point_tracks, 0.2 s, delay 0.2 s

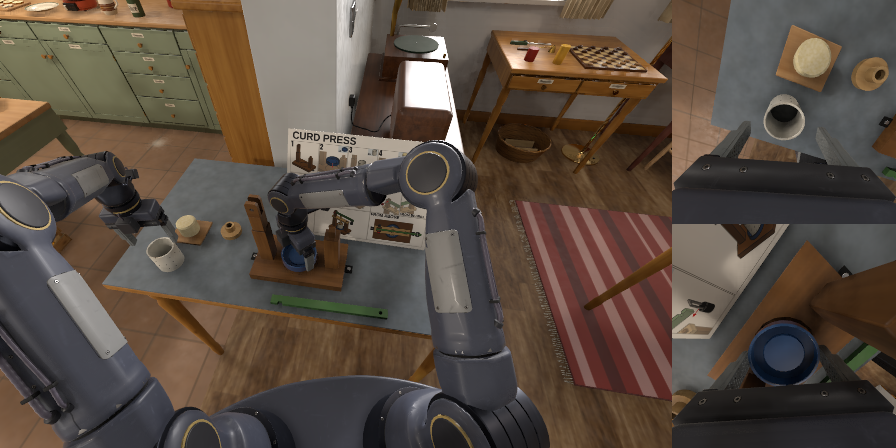R -99 77 787, 0 63 77, 59 63 -51, 95. L -470 38 747, 0 64 77, 99 -8 7, 93. Base. Head -6 50. Camera 711, 0 -63 -77
0: (293.2, 223.5, 0.694)
1: (287.5, 237.7, 0.817)
2: (309.8, 266.5, 0.757)
10: (126.2, 205.8, 0.654)
11: (174.8, 235.9, 0.751)
12: (129.1, 239.6, 0.743)
base: (0.000, 0.000, 0.000)
head: (-0.105, 0.881)

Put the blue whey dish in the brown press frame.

0: (294.4, 226.2, 0.702)
1: (289.2, 240.9, 0.821)
2: (309.4, 267.3, 0.768)
10: (126.3, 205.9, 0.654)
11: (174.8, 235.9, 0.751)
12: (129.2, 239.6, 0.743)
